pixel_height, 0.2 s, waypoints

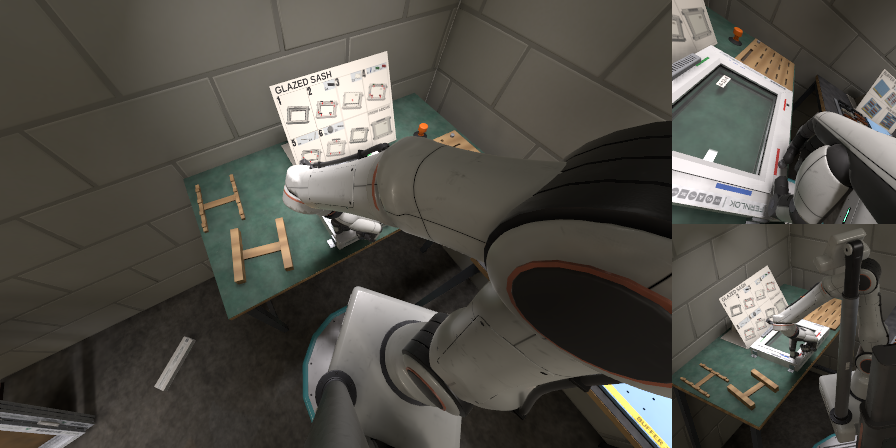R 56 641 340, -5 100 -1, 97 5 25, 11, tips 24 43 155, 25 90 156, 9 61 106, -14 57 94, -30 55 84. Base. Camera 698, 0 87 49, 100 0 0

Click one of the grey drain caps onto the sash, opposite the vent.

R354229047501500499501t500500500i500500501m500500500r500500500l500500500 B500500500
